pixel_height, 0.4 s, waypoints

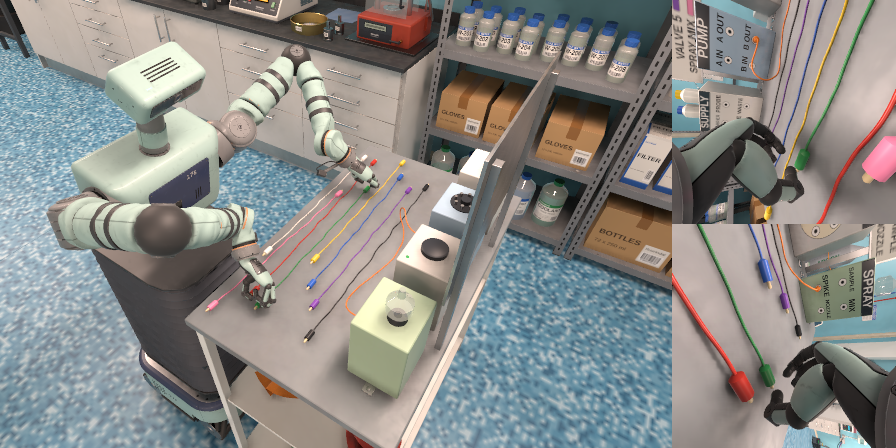R -180 845 620, -27 86 -42, 84 0 -54, 12, tips 15 22 90, 15 57 91, 5 36 62. L 112 838 1081, 27 86 43, -84 0 54, 12, tips 14 -22 90, 15 -56 92, 5 -37 62. Base. Camera 864, 1 68 73, 100 -1 0

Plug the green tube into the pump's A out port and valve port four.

R256306003500499500499t500501500i500500500m500500500 L366188008500500500499t500500500i500499500m500500499 B500500500
